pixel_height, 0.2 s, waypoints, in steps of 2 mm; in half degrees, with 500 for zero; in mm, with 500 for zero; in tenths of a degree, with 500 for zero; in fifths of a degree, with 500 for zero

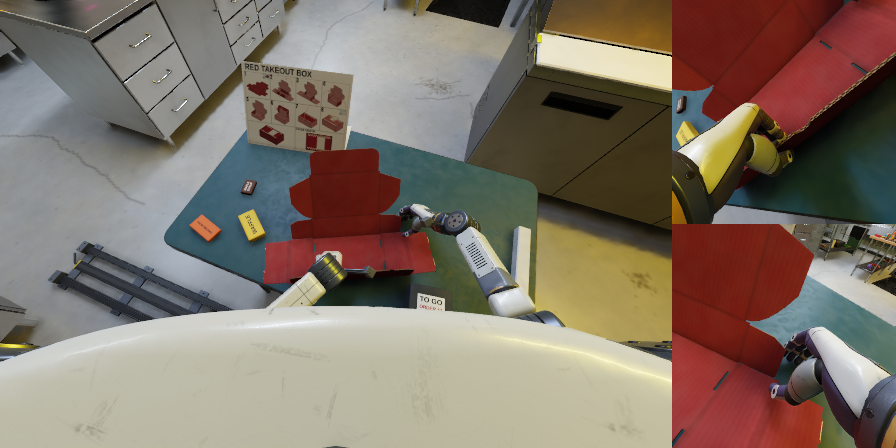R 232 787 412, -43 90 -6, -16 -1 99, 47, tips 15 16 124, 21 78 125, 4 78 125, -12 78 122, -27 80 109. L -2 792 234, 0 97 -24, -2 -24 -97, 0, tips 15 -33 123, 18 -47 123, 4 -46 122, -12 -47 122, -27 -49 109. Base. Head 0 62. Camera 1562, 0 88 47, 100 0 0

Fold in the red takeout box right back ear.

R399229395500500500499t500499500i500499500m500500499r500500500l500500500 L333276381500500501500t503477491i501509496m500501500r500500500l500500500 B500500500
